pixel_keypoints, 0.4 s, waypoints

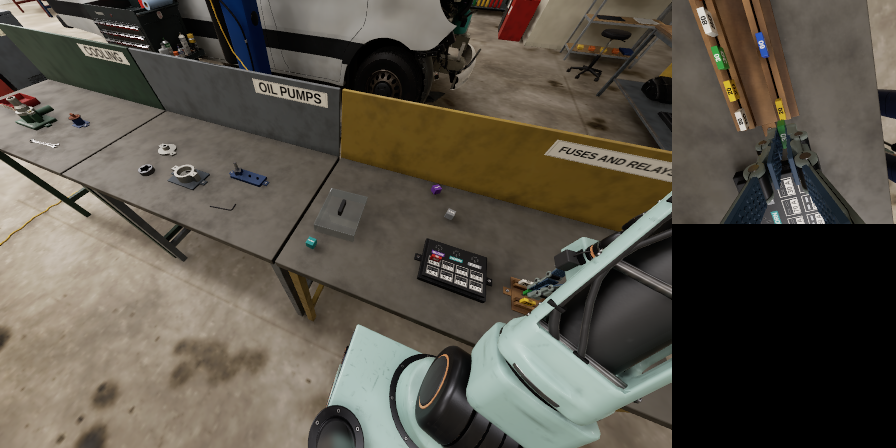R 525 175 584, 0 58 81, -39 75 -54, 7. Base. Camera 677, 0 -58 -81

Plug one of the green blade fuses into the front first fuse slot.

R669536565642564549641573557 B500500500
